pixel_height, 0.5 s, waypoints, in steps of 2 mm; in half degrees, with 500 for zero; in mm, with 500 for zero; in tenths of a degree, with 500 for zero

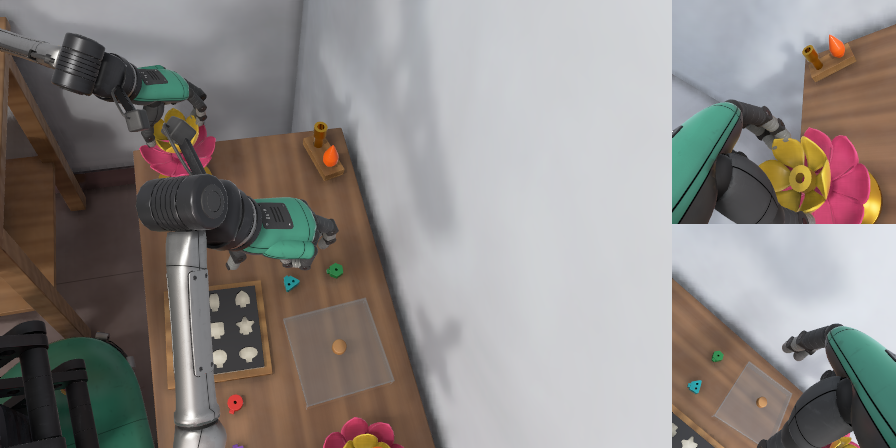R 8 643 307, 0 100 0, 93 0 37, 96, tips 15 -12 123, 24 105 124, 6 106 125, -10 40 66, -21 39 60. L -172 767 580, 1 100 0, -76 1 -65, 71, tips 14 -1 124, 24 -87 125, 6 -88 125, -10 -43 56, -22 -42 51. Base. Camera 1741, 11 87 47, 99 -13 0

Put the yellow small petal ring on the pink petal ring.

R278248549t500500500i500500500m500500500r500500500l500500500 L178130480496500504485t501486501i499507500m500506499r500501500l500500500 B500500500
